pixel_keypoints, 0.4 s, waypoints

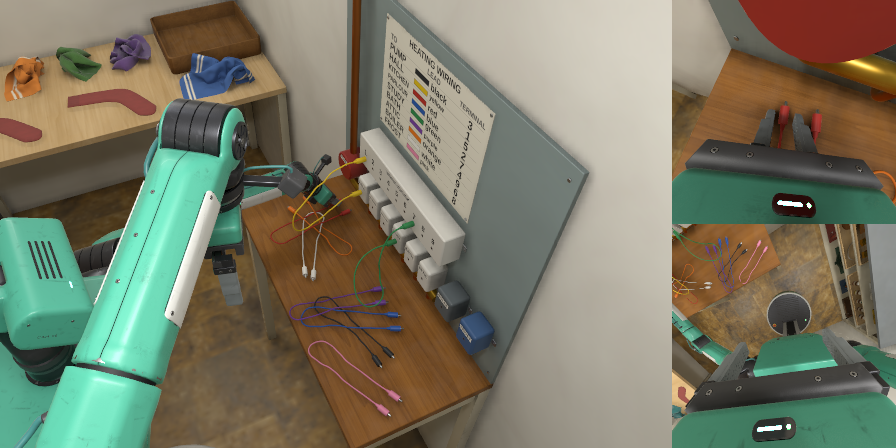R -138 47 735, 0 67 74, 16 73 -66, 110. L -5 -80 1797, 52 28 81, 55 62 -56, 28. Base. Camera 2110, -1 -67 -74

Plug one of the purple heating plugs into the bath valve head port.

R379456499393498499396612499 L478447507503472507495459506
